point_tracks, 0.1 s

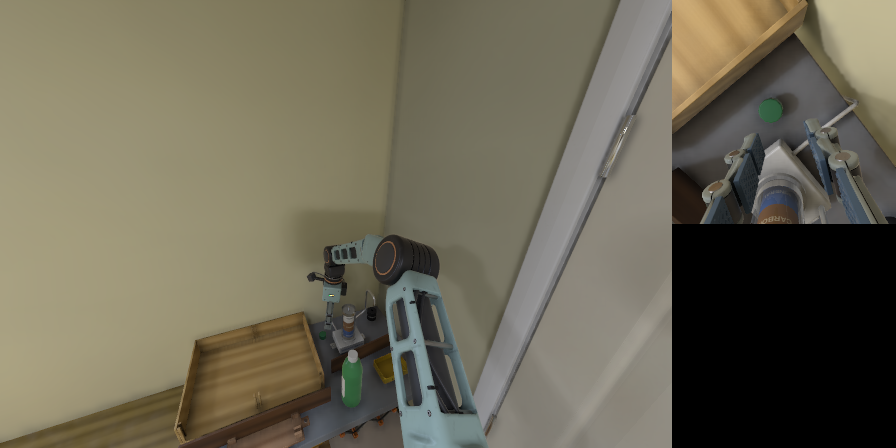R -27 359 850, -9 92 39, 5 -39 92, 42. Base. Camera 740, 0 -92 -38
0: (330.6, 292.5, 0.803)
1: (327.2, 324.2, 0.821)
2: (328.5, 311.5, 0.878)
base: (0.000, 0.000, 0.000)

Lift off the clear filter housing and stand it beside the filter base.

0: (334.3, 289.8, 0.798)
1: (328.6, 320.9, 0.819)
2: (332.3, 308.7, 0.875)
